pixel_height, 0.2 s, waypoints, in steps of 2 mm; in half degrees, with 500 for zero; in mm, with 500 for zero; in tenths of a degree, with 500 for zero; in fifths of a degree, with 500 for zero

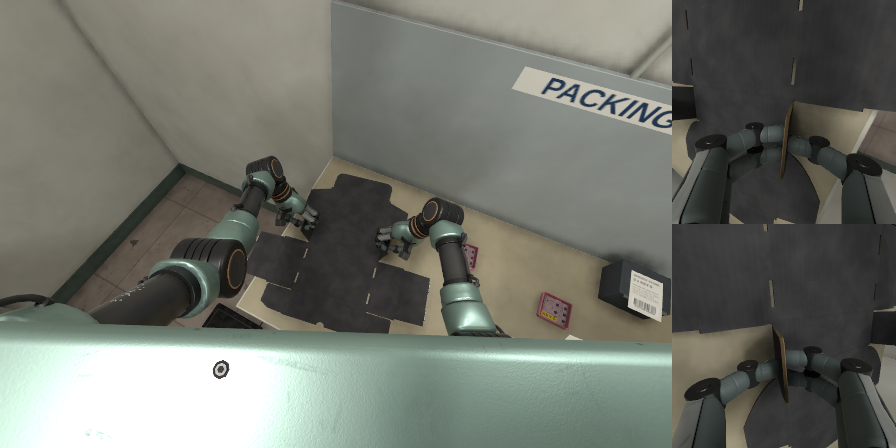R 145 785 337, -43 90 6, -86 -42 29, 0, tips 0 -12 130, 12 4 130, -12 4 131. L -86 784 405, 39 90 -18, -88 42 23, 0, tips 0 11 129, 12 -5 130, -12 -5 130. Base. Head 2 62. Camera 1629, 0 89 47, 100 0 0

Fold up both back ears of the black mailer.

R383245422500500500501t500509494i500494496m500493496 L307225422500500500500t500492495i500506497m500508496 B500500501
